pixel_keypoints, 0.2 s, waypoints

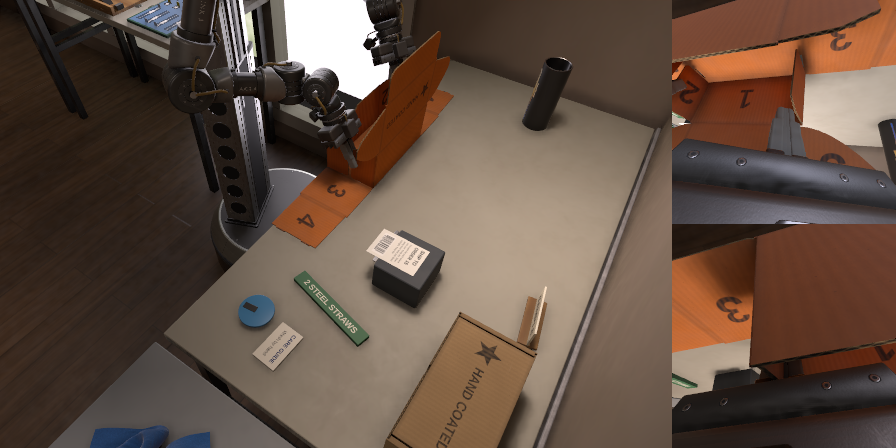R 46 -159 1214, 39 78 49, 56 -63 54, 2. L 180 -373 1290, 28 91 31, 86 -38 33, 0. Base. Camera 884, 1 -65 -76

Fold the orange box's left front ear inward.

R499347503516411505518407501 L544212523556276524550278524 B500500501
